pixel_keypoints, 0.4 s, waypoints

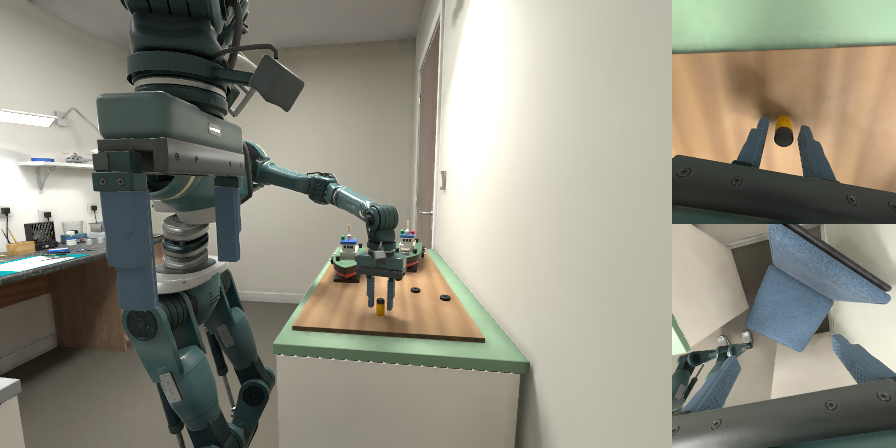R -116 33 250, 0 99 13, -13 13 -98, 110. L 108 192 741, 0 99 13, -92 -5 39, 36. Base. Camera 330, 0 -99 -13

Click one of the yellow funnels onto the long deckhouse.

L544544500539615491547617509 B500500500
